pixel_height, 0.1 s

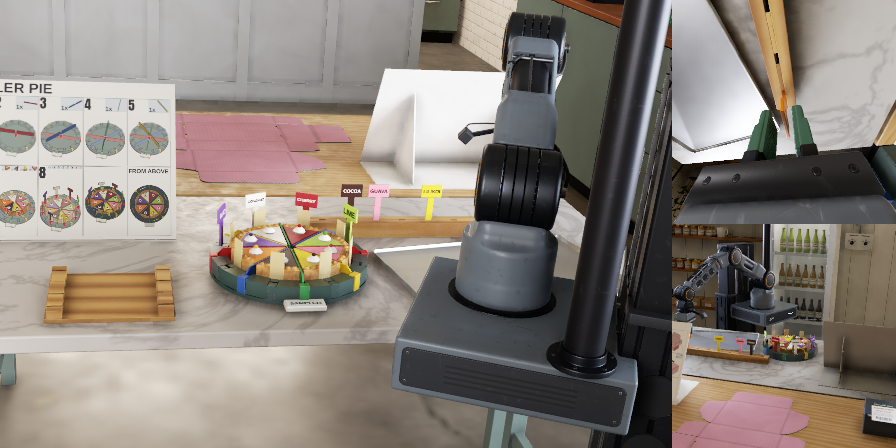R 395 612 1893, 0 100 0, -21 0 98, 22. Base. Camera 721, 3 36 93, 100 -8 0

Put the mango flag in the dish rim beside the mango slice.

R507186101500500500478 B500500500
